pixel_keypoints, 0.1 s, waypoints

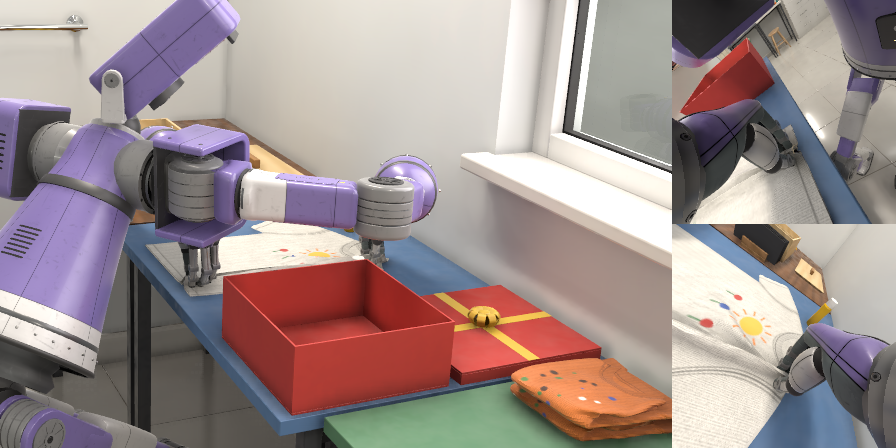R 69 66 2148, -6 95 32, -36 -32 88, 5, tips 15 34 125, 21 54 126, 4 55 126, -12 51 122. L -265 102 1982, -5 95 31, -45 -30 84, 10, tips 15 -32 125, 21 -56 126, 4 -57 125, -13 -52 122. Base. Camera 753, 6 -95 -32

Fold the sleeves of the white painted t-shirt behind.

R537466500536553501532547499t500506499i500494498m500496500r500496500 L358491500355579499359585502t500494500i500504500m500503500r500504499 B500500500
